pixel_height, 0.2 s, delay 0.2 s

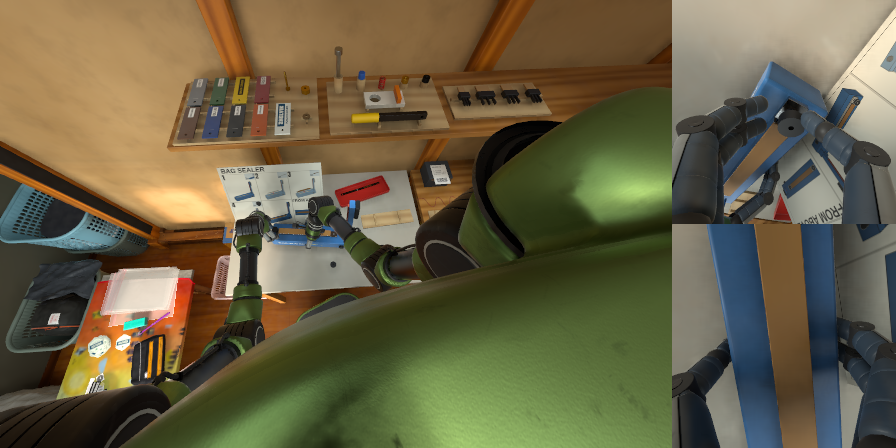R -127 954 369, -30 94 18, 7 -17 98, 81, tips 0 -50 145, 12 48 147, -12 48 147. L -275 903 364, 16 98 7, -40 0 91, 31, tips 0 25 146, 12 -23 146, -12 -23 147. Base. Head -27 66. Camera 997, 0 91 40, 100 0 0

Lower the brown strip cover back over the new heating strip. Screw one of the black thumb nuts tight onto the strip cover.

R307234043500500500485t500517500i500489500m500489500 L280230096500500500499t500498499i500500500m500501500 B500500500
